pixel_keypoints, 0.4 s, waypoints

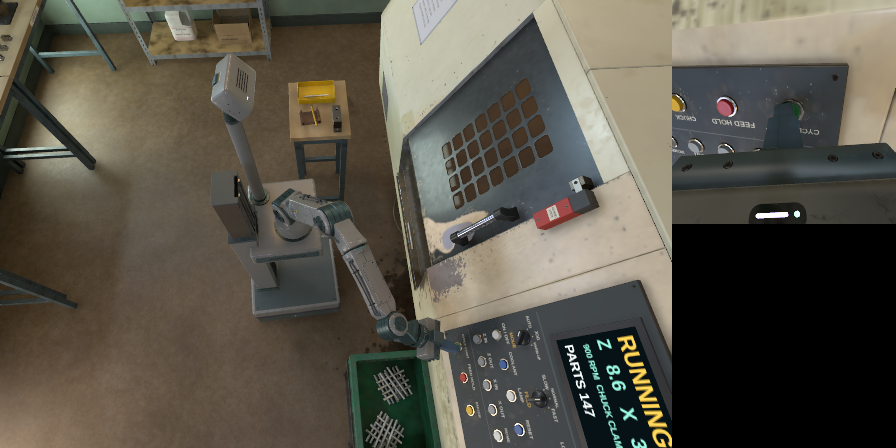R 350 368 1143, 87 38 32, 16 -83 54, 0. Base. Camera 1545, 1 -42 -91

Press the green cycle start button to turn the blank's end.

R581661497614685495614671499 B501500501
